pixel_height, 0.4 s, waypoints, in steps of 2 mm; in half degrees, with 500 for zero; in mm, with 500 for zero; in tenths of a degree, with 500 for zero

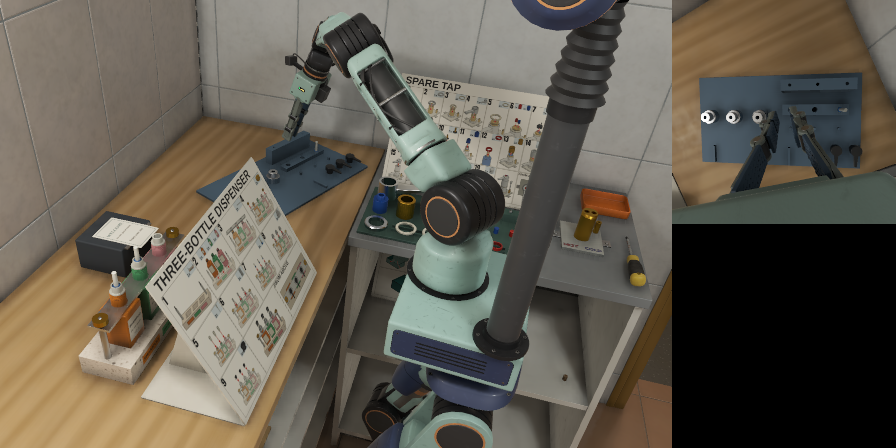R -70 740 1486, -30 94 13, 42 1 91, 20. Base. Camera 1722, 4 57 82, 100 -7 0

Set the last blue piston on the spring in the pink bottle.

R318127473502523502500 B500500500
